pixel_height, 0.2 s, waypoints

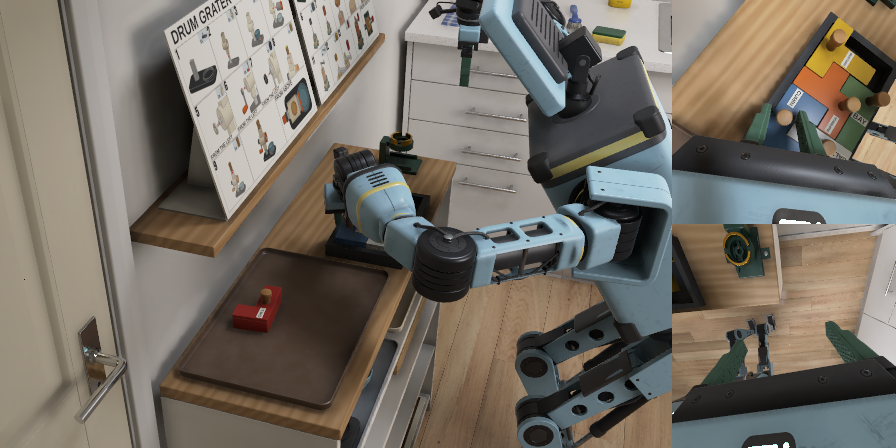R 317 773 1897, 0 100 0, 17 0 98, 110. L 38 951 1517, -4 84 53, 100 0 9, 36. Base. Camera 1010, 1 54 84, 100 -1 0

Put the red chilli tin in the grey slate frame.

R465070236 L348216066500500500500 B500500500
